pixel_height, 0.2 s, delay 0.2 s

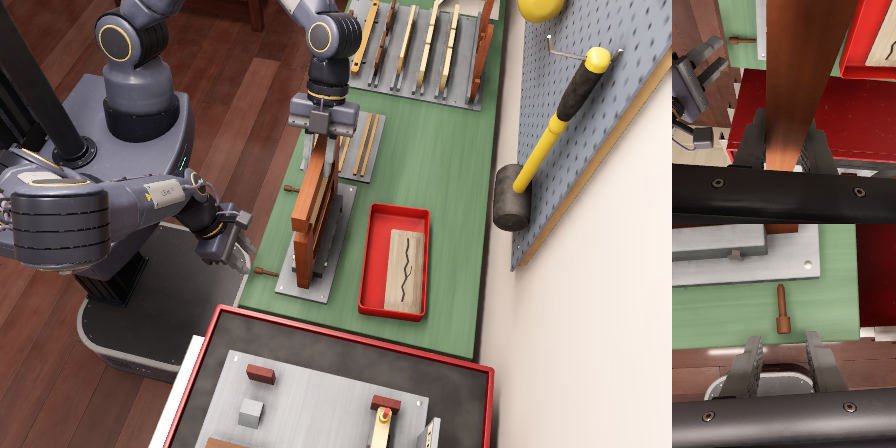R -156 923 494, 40 91 -8, -20 0 -98, 36. L -14 720 570, -11 87 -49, 97 0 -22, 24. Base. Camera 972, 2 85 53, 100 -3 0

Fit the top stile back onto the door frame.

R245259049 L317173232500501500476 B500500500
